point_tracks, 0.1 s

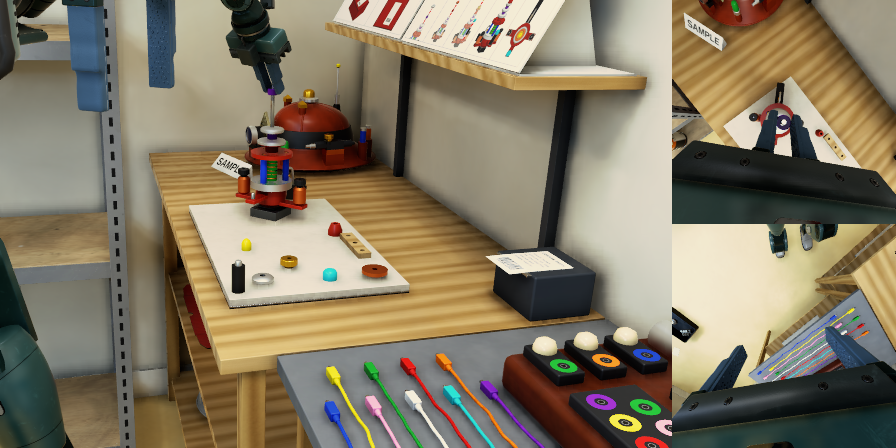R -163 -112 610, -4 95 32, 20 -31 93, 110. L -123 -269 1497, 22 69 68, 85 21 -49, 19. Base. Camera 1273, 4 -95 -32
0: (122.3, -80.5, 0.572)
1: (88.6, 94.3, 0.550)
2: (162.8, 71.6, 0.671)
10: (253.3, 31.5, 1.415)
11: (279.8, 86.0, 1.487)
12: (263.6, 83.6, 1.507)
base: (0.000, 0.000, 0.000)

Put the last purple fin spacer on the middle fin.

0: (123.0, -80.4, 0.572)
1: (89.2, 94.2, 0.550)
2: (163.2, 71.6, 0.671)
10: (253.1, 54.9, 1.428)
11: (277.8, 107.5, 1.503)
12: (264.9, 105.4, 1.518)
